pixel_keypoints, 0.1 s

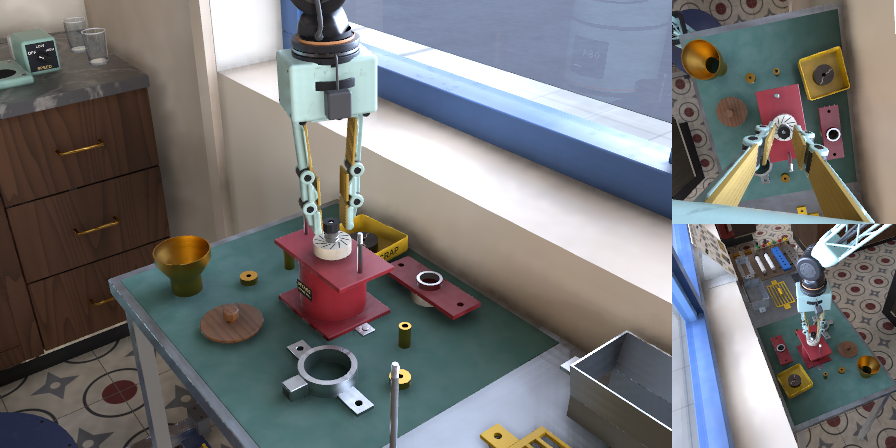R -7 -16 1063, 3 87 49, 96 -16 24, 34. Base. Camera 677, -2 -87 -49

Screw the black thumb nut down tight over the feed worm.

R492370500479491493508474507 B500500500
